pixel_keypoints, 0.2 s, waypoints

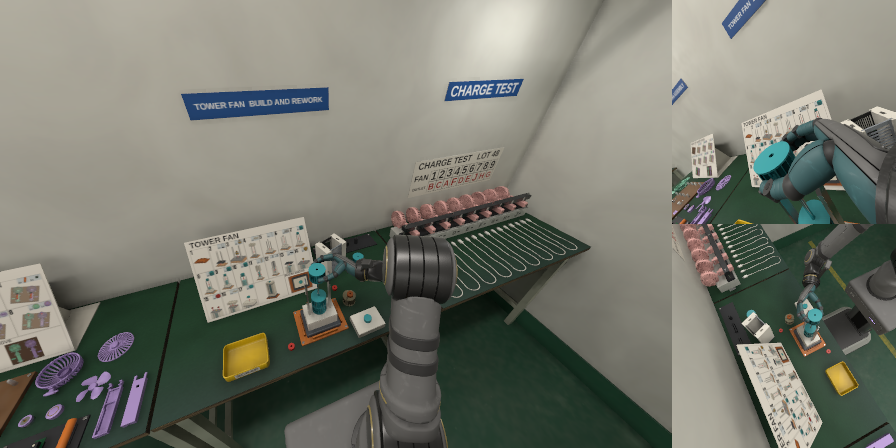R -52 142 662, -90 42 -12, -36 -56 74, 45, tips 13 10 105, 20 67 105, 5 68 105. Base. Camera 776, 0 -80 -60

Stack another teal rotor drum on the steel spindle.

R517546504484581513479563496t501512499i499494499m501494499 B500500500
